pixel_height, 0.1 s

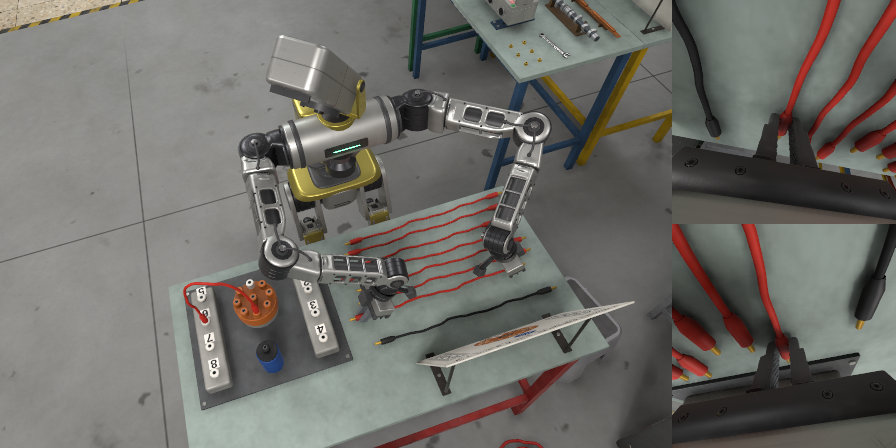R -10 1258 541, -40 91 -13, 31 0 -95, 14. L 423 1258 677, 41 91 12, -30 1 95, 14. Base. Camera 1275, -6 83 56, 100 7 0

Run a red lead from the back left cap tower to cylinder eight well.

R362313025501500497486 L512264025500500503486 B500500500
